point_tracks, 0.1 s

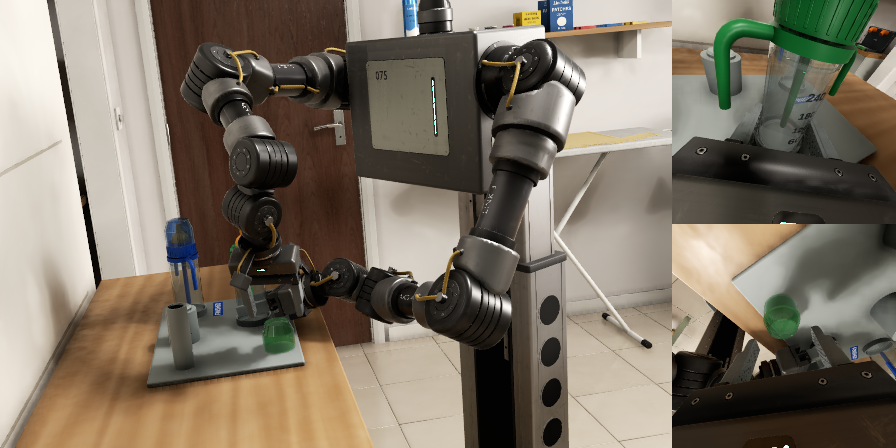R -104 146 1305, 13 80 58, -99 6 15, 73. L -163 155 1455, -88 25 41, 35 -25 90, 57. Camera 517, -9 -97 -23
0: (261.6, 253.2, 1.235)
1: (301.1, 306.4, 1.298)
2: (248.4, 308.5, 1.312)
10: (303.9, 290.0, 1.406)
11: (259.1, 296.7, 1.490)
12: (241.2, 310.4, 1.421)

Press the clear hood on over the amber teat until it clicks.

0: (261.9, 258.7, 1.238)
1: (301.2, 312.1, 1.300)
2: (248.6, 314.1, 1.313)
10: (303.8, 290.1, 1.406)
11: (258.4, 297.3, 1.488)
12: (241.8, 310.2, 1.423)
